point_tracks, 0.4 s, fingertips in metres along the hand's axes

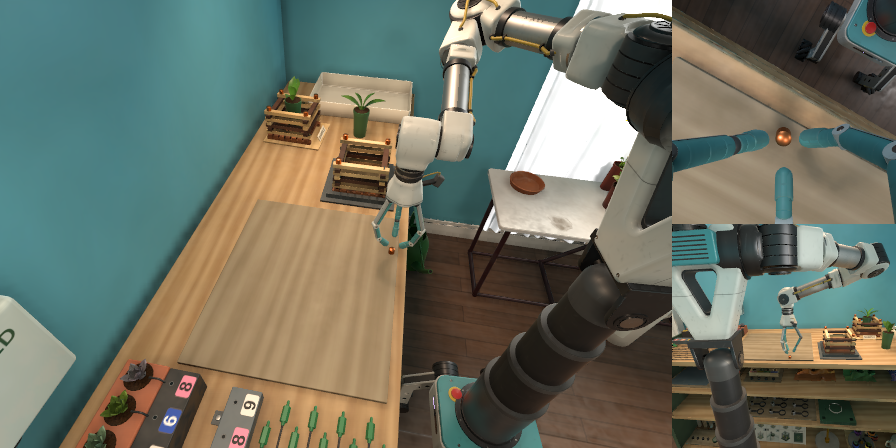R 146 40 899, -3 70 71, -18 70 -69, 30, tips 0 -21 199, 19 11 199, -19 11 200. Base. Camera 721, 3 -70 -71
0: (401.1, 203.4, 0.814)
1: (394.0, 231.8, 0.917)
2: (392.7, 246.3, 0.882)
3 thumb: (0.000, -0.021, 0.199)
4 index: (0.019, 0.011, 0.199)
5 middle: (-0.019, 0.011, 0.200)
base: (0.000, 0.000, 0.000)

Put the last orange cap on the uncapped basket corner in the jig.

0: (400.3, 206.8, 0.821)
1: (393.3, 234.6, 0.924)
2: (392.0, 249.1, 0.890)
5 middle: (-0.018, 0.011, 0.199)
